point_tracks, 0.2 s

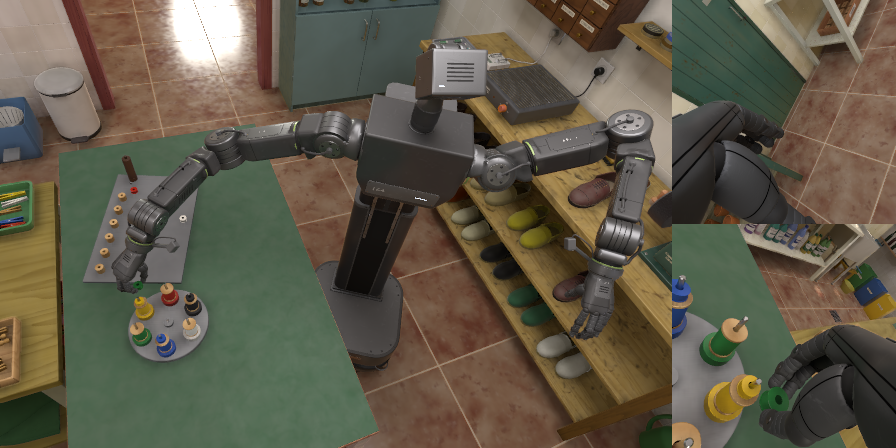R -506 154 1095, -12 59 80, -56 62 -54, 16, tips 13 25 104, 20 54 105, 5 53 106, -8 35 50, -18 34 45. L 533 202 968, -12 59 79, 18 -77 61, 81, tips 13 10 103, 18 -89 104, 3 -90 105, -11 -90 102, -24 -88 86. Base. Camera 1156, 12 -60 -79
0: (123.8, 258.8, 0.999)
1: (142.5, 278.3, 1.105)
2: (131.0, 288.2, 1.085)
3: (0.013, 0.025, 0.104)
4: (0.020, 0.054, 0.105)
5: (0.005, 0.053, 0.106)
6: (-0.008, 0.035, 0.050)
7: (-0.018, 0.034, 0.045)
10: (603.8, 287.3, 0.873)
11: (567.4, 293.1, 0.999)
12: (574.4, 333.3, 0.938)
13: (0.013, 0.010, 0.103)
14: (0.018, -0.089, 0.104)
15: (0.003, -0.090, 0.105)
16: (-0.011, -0.090, 0.102)
17: (-0.024, -0.088, 0.086)
base: (0.000, 0.000, 0.000)

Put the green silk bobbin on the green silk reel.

0: (116.9, 282.2, 0.963)
1: (134.1, 302.4, 1.065)
2: (127.4, 309.1, 1.053)
3: (0.013, 0.031, 0.103)
4: (0.019, 0.052, 0.105)
5: (0.005, 0.050, 0.104)
7: (-0.017, 0.034, 0.045)
10: (603.9, 287.3, 0.873)
11: (567.4, 293.1, 0.999)
12: (574.4, 333.3, 0.938)
